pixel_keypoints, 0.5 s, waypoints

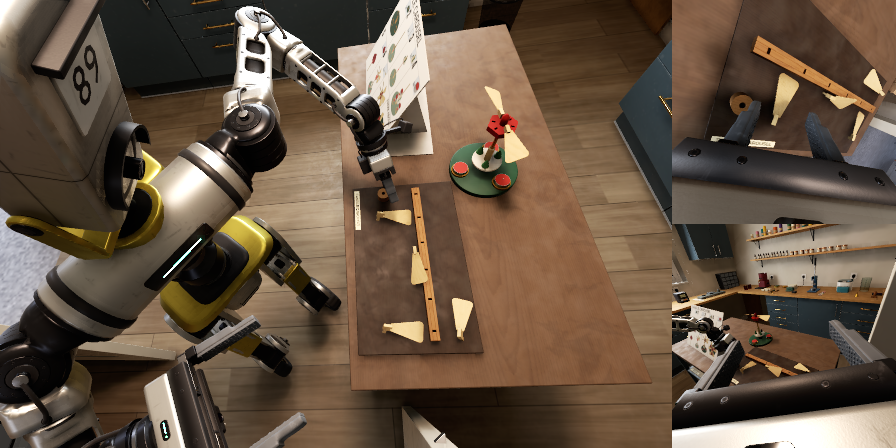R -74 162 360, 84 -51 20, 52 64 -56, 110. L 134 -84 808, 38 72 58, 11 59 -80, 58. Base. Camera 793, -14 -44 -89

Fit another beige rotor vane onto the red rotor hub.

R331820500 L529401541543476529542453529 B500500500
